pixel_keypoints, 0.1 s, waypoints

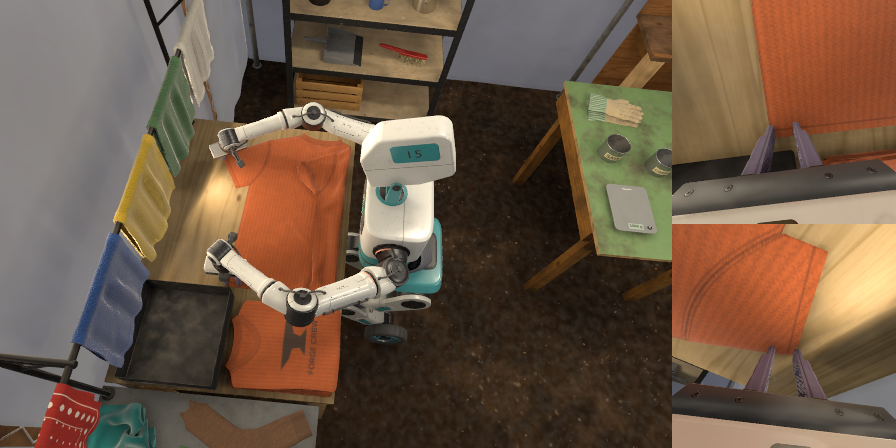R -430 -274 1783, -25 7 97, -89 37 -25, 33. L -356 200 1550, -6 46 89, 100 10 2, 33. Base. Camera 2304, 6 -45 -89

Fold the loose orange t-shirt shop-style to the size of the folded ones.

R393387504397395502387399504 L392567504403587503391585504 B500500500
